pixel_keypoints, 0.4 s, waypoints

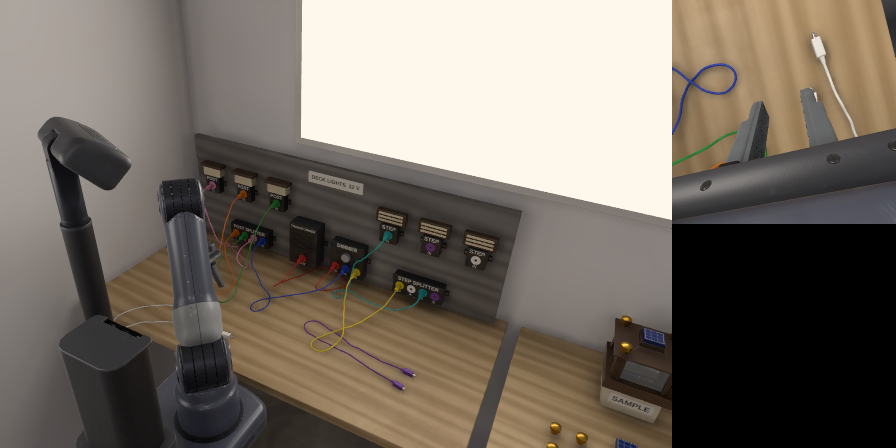R -360 189 1508, 38 89 26, -46 43 -77, 33. Base. Camera 1037, 4 -87 -49

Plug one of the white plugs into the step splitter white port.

R353565517375613512363625514 B500500500
